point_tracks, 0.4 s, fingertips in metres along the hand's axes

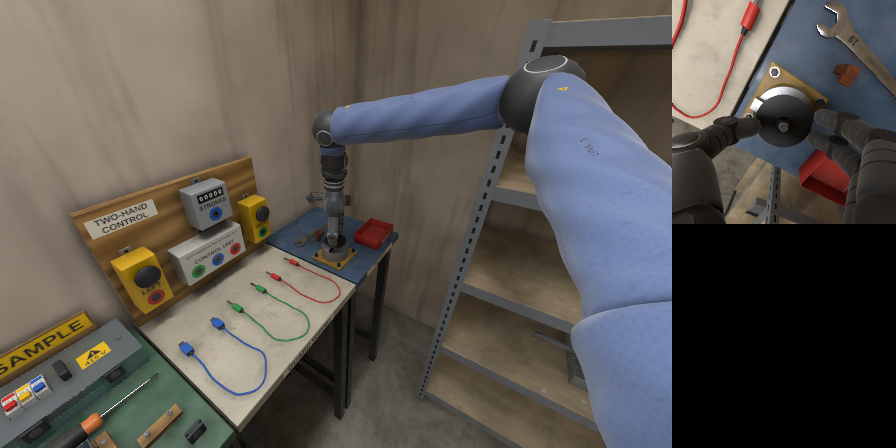R -4 43 882, 1 85 52, 9 -52 85, 61, tips 0 -40 165, 15 46 171, -15 42 171. Base. Head -13 31. Camera 582, 0 -85 -53
0: (333.4, 203.9, 0.819)
1: (332.6, 243.0, 0.848)
2: (334.8, 229.3, 0.917)
3 thumb: (0.000, -0.040, 0.165)
4 index: (0.015, 0.046, 0.171)
5 middle: (-0.015, 0.042, 0.171)
base: (0.000, 0.000, 0.000)
head: (-0.235, 0.548)

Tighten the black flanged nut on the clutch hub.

0: (333.5, 200.5, 0.813)
1: (341.6, 241.4, 0.834)
2: (326.7, 225.4, 0.916)
3 thumb: (0.000, -0.055, 0.177)
4 index: (0.015, 0.056, 0.178)
5 middle: (-0.015, 0.055, 0.178)
head: (-0.233, 0.545)
